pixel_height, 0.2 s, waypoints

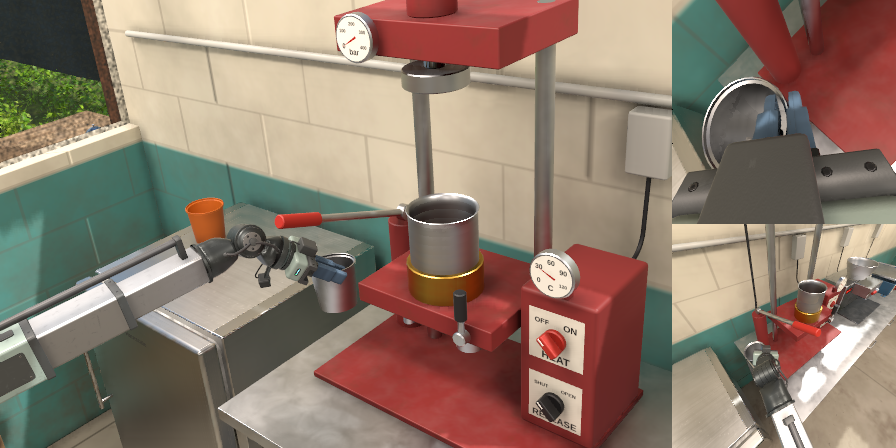R -80 799 1419, 79 57 23, 17 16 -97, 11. Camera 929, -5 43 90, 99 11 0

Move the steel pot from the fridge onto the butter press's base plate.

R338290122500498500489
